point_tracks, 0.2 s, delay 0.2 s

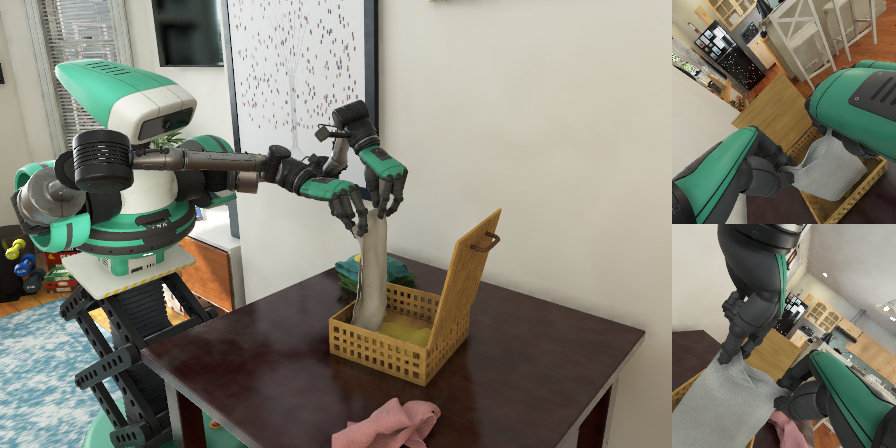R 46 10 1045, 46 89 5, 71 -33 -62, 0, tips 13 38 126, 24 50 126, 5 52 126, -10 43 56, -22 42 51. L 100 -27 1116, 5 95 30, -68 -19 71, 0, tips 14 -39 125, 26 -49 125, 3 -48 126, -10 -43 56, -22 -42 51. Camera 1352, -3 -95 -32
0: (330.7, 174.2, 1.039)
1: (354.6, 229.6, 1.051)
2: (362.0, 226.4, 1.039)
3: (0.013, 0.038, 0.126)
4: (0.024, 0.050, 0.126)
5: (0.005, 0.052, 0.126)
6: (-0.010, 0.043, 0.056)
7: (-0.022, 0.042, 0.051)
10: (381.1, 154.3, 1.079)
11: (378.8, 209.4, 1.123)
12: (385.8, 211.1, 1.108)
13: (0.014, -0.039, 0.125)
14: (0.026, -0.049, 0.125)
15: (0.003, -0.048, 0.126)
16: (-0.010, -0.043, 0.056)
17: (-0.022, -0.042, 0.051)

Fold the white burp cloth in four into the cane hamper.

0: (343.1, 180.2, 1.025)
1: (367.5, 236.1, 1.038)
2: (375.3, 232.8, 1.026)
3: (0.017, 0.061, 0.117)
4: (0.021, 0.040, 0.122)
5: (0.005, 0.041, 0.121)
6: (-0.010, 0.042, 0.056)
7: (-0.021, 0.042, 0.051)
10: (394.4, 159.7, 1.068)
11: (391.6, 215.2, 1.112)
12: (398.8, 217.0, 1.098)
13: (0.017, -0.061, 0.117)
14: (0.021, -0.039, 0.121)
15: (0.005, -0.039, 0.121)
